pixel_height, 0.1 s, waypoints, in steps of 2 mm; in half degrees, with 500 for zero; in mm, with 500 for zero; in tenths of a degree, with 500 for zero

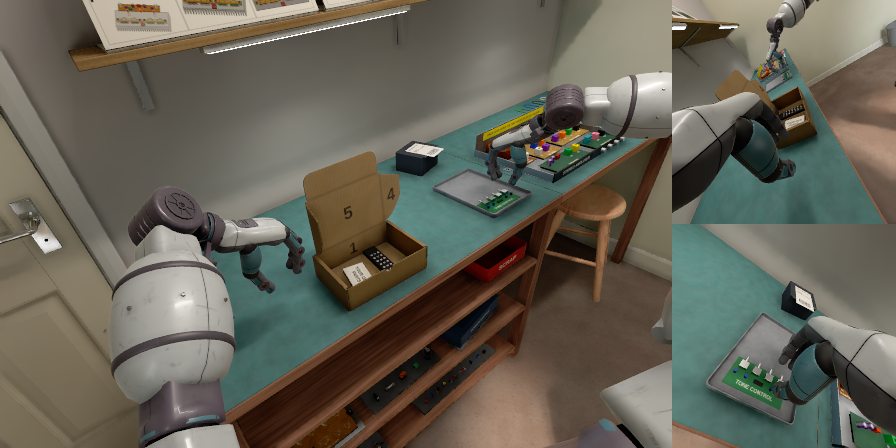R 440 556 984, 0 100 -1, -57 1 82, 34, tips 21 31 153, 30 85 155, 6 85 155. L -165 480 547, 13 99 11, -74 17 -65, 42, tips 21 -27 153, 29 -90 155, 6 -89 154. Base. Camera 1431, -6 56 83, 99 11 0

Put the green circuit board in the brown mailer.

R497186421501500500501t500500500i500500500m500500500 L280274476500501500499t500500500m500501500 B500500500
